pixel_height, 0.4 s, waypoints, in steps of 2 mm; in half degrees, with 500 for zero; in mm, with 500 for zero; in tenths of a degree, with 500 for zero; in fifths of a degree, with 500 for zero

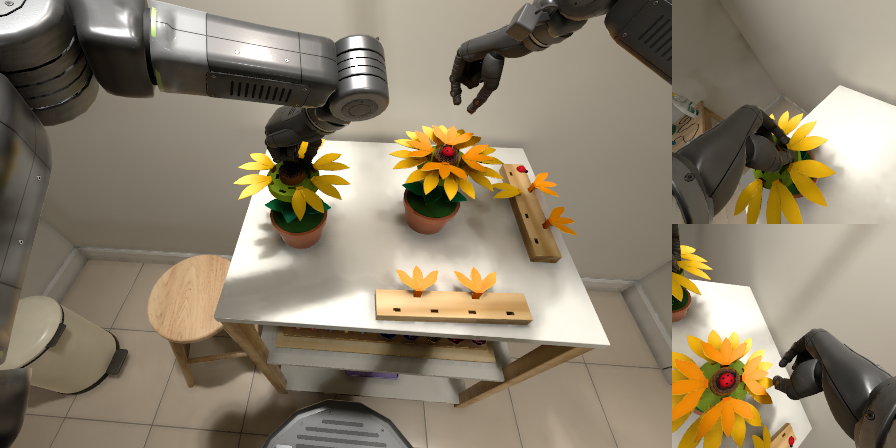R 226 310 508, 0 100 0, -58 0 82, 7, tips 15 31 124, 16 62 126, 7 44 74, -10 40 66, -21 39 59. L -64 370 438, 2 98 18, 93 5 -37, 2, tips 15 -35 125, 16 -60 125, 7 -44 72, -10 -41 64, -21 -39 58. Base. Head 5 49. Camera 1358, 0 79 61, 100 1 0

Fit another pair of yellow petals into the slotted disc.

R465101524500500500501t500500500i499500500m500500500r500500499l500500500 L300155494500500500502t500502500i500498500m500500500r500500500l500500501 B500500500
